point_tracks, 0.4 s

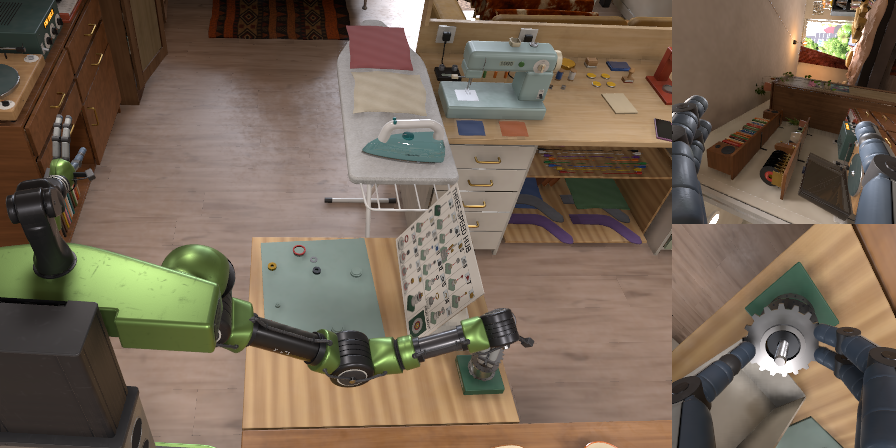R 401 325 1563, 1 63 77, -47 68 -55, 52, tips 0 -35 145, 12 34 147, -12 35 147. L -696 -230 1598, 5 -90 43, -6 43 90, 126, tips 0 75 145, 12 -74 147, -12 -74 147. Base. Camera 2203, 7 -70 -71
0: (499.3, 325.5, 1.470)
1: (494.5, 337.7, 1.583)
2: (485.2, 360.0, 1.543)
3: (0.000, -0.035, 0.145)
4: (0.012, 0.034, 0.147)
5: (-0.012, 0.035, 0.147)
10: (61.2, 175.5, 1.546)
11: (81.2, 151.1, 1.664)
12: (62.6, 120.1, 1.533)
13: (0.000, 0.075, 0.145)
14: (0.012, -0.074, 0.147)
15: (-0.012, -0.074, 0.147)
base: (0.000, 0.000, 0.000)

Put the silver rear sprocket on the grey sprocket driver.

0: (500.7, 321.4, 1.480)
1: (493.1, 340.6, 1.584)
2: (486.3, 357.0, 1.547)
3: (0.000, -0.025, 0.144)
4: (0.012, 0.027, 0.146)
5: (-0.012, 0.027, 0.146)
10: (61.2, 175.5, 1.546)
11: (81.1, 151.2, 1.664)
12: (62.5, 120.1, 1.532)
